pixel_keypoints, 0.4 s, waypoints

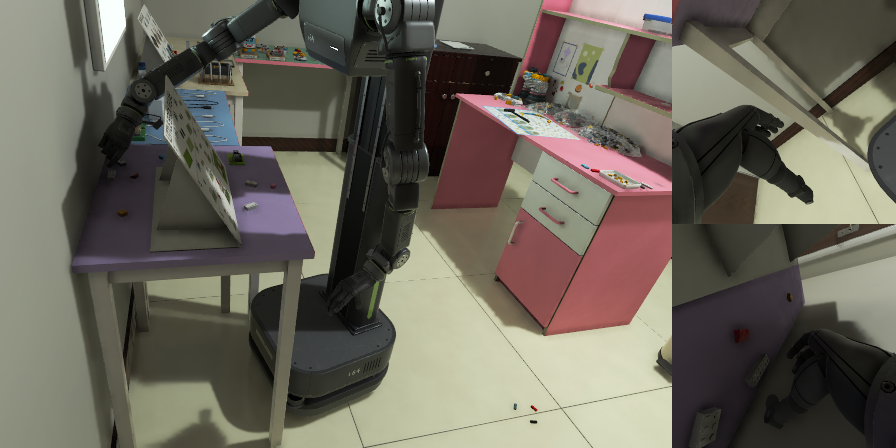R -601 -166 1206, -63 74 24, 30 52 -80, 37, tips 12 5 95, 13 74 96, 5 37 62, -8 34 55, -18 33 50. L 20 225 1235, -27 91 33, 84 6 54, 81, tips 13 10 103, 18 -89 104, 3 -90 105, -11 -90 102, -24 -88 86. Base. Camera 1361, 13 -85 -51

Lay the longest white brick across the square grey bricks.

R299368508275413506272426506t500500500i500500499m500500500r500500499l500500500 L519564500 B500500500
